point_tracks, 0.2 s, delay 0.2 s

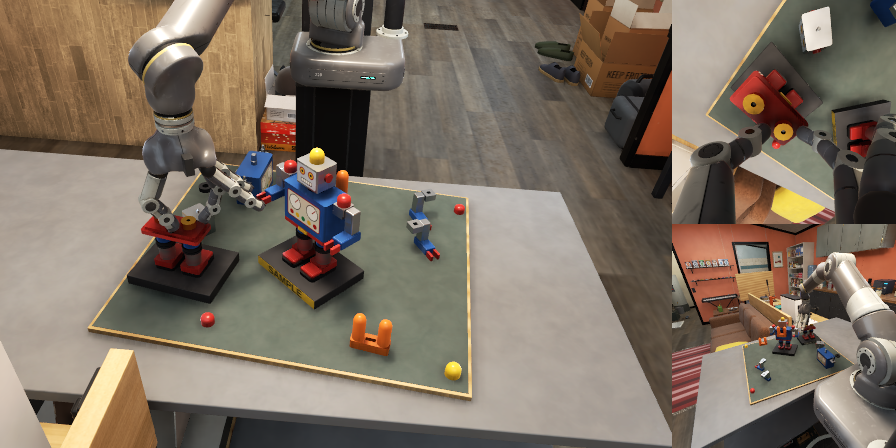R -261 -14 974, -5 80 60, 88 -25 40, 34, tips 0 -30 176, 30 122 159, 0 27 178, -30 121 160. Base. Camera 752, 5 -80 -60
0: (178.9, 156.1, 0.902)
1: (172.1, 218.9, 0.963)
2: (202.2, 211.5, 0.985)
3: (0.000, -0.030, 0.176)
4: (0.030, 0.122, 0.159)
5: (0.000, 0.027, 0.178)
6: (-0.030, 0.121, 0.160)
base: (0.000, 0.000, 0.000)

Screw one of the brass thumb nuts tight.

0: (178.4, 155.7, 0.903)
1: (174.3, 217.9, 0.966)
2: (199.3, 211.7, 0.984)
3: (0.000, -0.026, 0.175)
4: (0.030, 0.125, 0.156)
5: (0.000, 0.022, 0.178)
6: (-0.030, 0.124, 0.157)
